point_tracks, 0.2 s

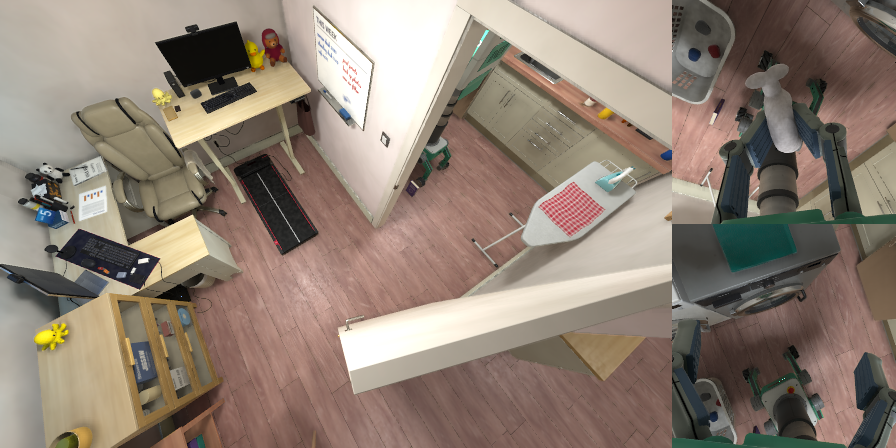R 761 -1533 1748, 0 -9 100, 100 0 0, 116. L 525 -1266 1901, 9 40 91, 22 -90 37, 15. Base. Camera 2162, 0 -39 -92
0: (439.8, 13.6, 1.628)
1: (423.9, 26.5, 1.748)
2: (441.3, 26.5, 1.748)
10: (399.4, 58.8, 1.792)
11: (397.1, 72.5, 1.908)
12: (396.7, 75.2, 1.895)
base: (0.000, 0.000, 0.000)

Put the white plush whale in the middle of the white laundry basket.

0: (439.7, 13.6, 1.628)
1: (423.8, 26.5, 1.748)
2: (441.2, 26.5, 1.748)
10: (397.2, 67.2, 1.832)
11: (395.0, 80.2, 1.948)
12: (394.6, 82.8, 1.935)
